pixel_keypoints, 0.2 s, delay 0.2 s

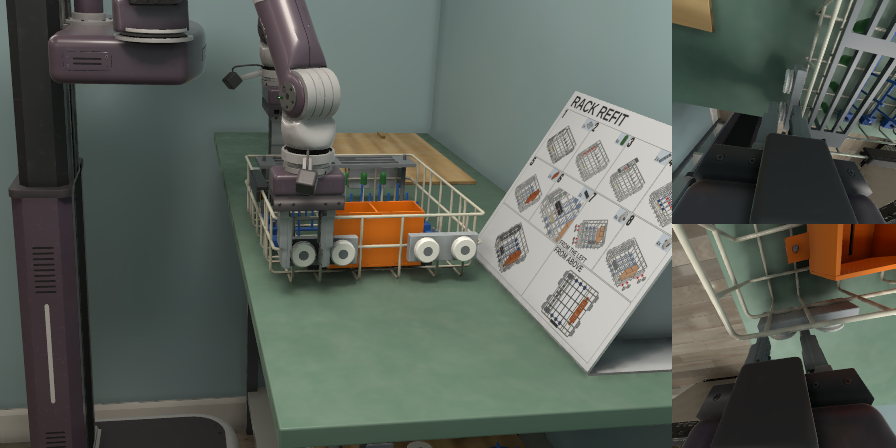R -43 44 1158, -4 94 33, 98 -2 20, 43. L -107 -133 1550, -4 95 31, 20 31 -93, 20. Base. Camera 459, 4 -95 -31

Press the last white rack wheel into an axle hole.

R471420501445547501490544501 L443293500443394500440387500 B500500500
